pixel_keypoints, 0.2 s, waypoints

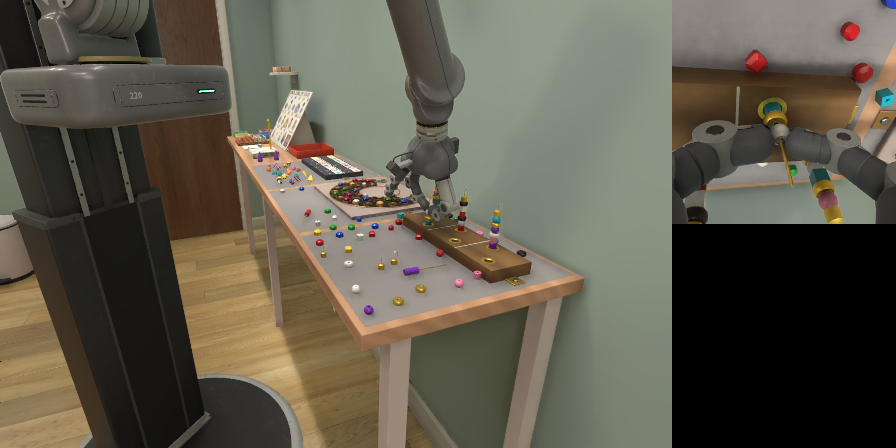R 202 -30 835, 11 79 60, -44 -50 74, 6, tips 0 -19 158, 30 111 168, 0 11 160, -30 111 167. Base. Camera 1138, -3 -93 -36

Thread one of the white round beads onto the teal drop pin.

R593408502593483504588477498t500502499i500500499m500498499r500500500 B500500501
